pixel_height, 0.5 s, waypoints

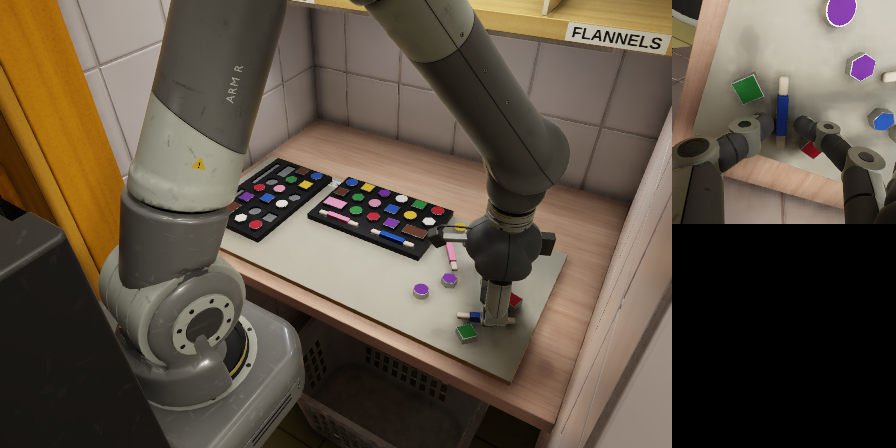R 212 595 532, 1 100 5, 17 -5 98, 19, tips 0 -22 176, 30 125 157, 0 20 178, -30 125 157. Camera 647, -3 63 78, 100 4 0

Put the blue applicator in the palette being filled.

R486310035500501500488t500505500i500500500m500492500r500500500
